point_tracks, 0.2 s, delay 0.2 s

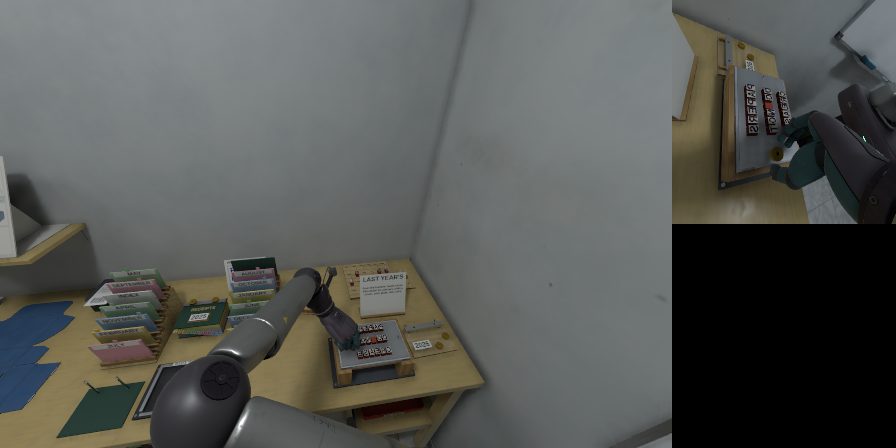R 21 352 683, -4 83 55, 89 28 -36, 35, tips 15 22 124, 24 72 125, 6 71 125, -10 40 66, -22 39 60. Base. Camera 785, 0 -84 -54
0: (344.3, 314.5, 0.617)
1: (333.8, 334.2, 0.693)
2: (349.9, 342.6, 0.673)
3: (0.015, 0.022, 0.124)
4: (0.024, 0.072, 0.125)
5: (0.006, 0.071, 0.125)
6: (-0.010, 0.040, 0.066)
7: (-0.022, 0.039, 0.060)
base: (0.000, 0.000, 0.000)

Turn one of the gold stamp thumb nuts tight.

0: (344.2, 314.8, 0.615)
1: (334.3, 343.4, 0.669)
2: (349.1, 334.2, 0.694)
7: (-0.021, 0.039, 0.060)
